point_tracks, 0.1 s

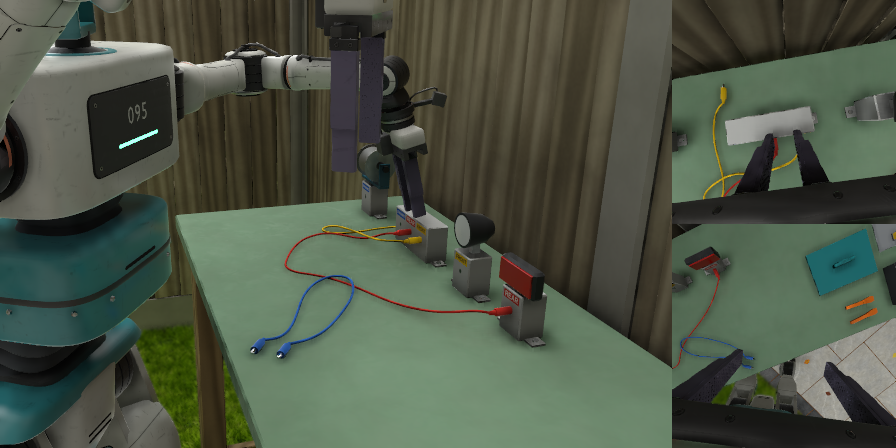R 24 -86 774, -1 95 33, -23 31 -92, 128. L 151 -33 1372, 22 90 38, 29 31 -90, 31. Base. Camera 1350, 1 -95 -32
0: (359.7, 29.3, 0.735)
1: (369.5, 130.5, 0.842)
2: (342.4, 159.7, 0.705)
10: (401.8, 147.6, 1.326)
11: (418.7, 210.0, 1.350)
12: (408.4, 202.2, 1.395)
base: (0.000, 0.000, 0.000)

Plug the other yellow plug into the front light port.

0: (359.8, 29.4, 0.735)
1: (369.6, 130.5, 0.842)
2: (342.6, 159.7, 0.706)
10: (411.1, 136.2, 1.374)
11: (427.0, 196.9, 1.395)
12: (417.8, 189.7, 1.442)
